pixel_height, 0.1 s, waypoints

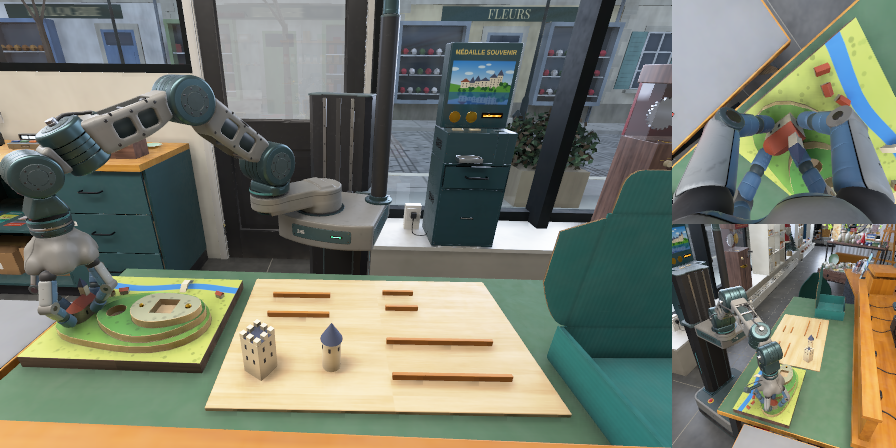R -485 414 518, 0 100 0, 100 0 6, 36, tips 0 -30 156, 37 0 158, 0 25 155, -38 0 158. Base. Camera 476, 0 42 91, 100 -1 0

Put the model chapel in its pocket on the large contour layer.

R081304063500498500521t500493502i501500500m500514503r499500500 B500500500
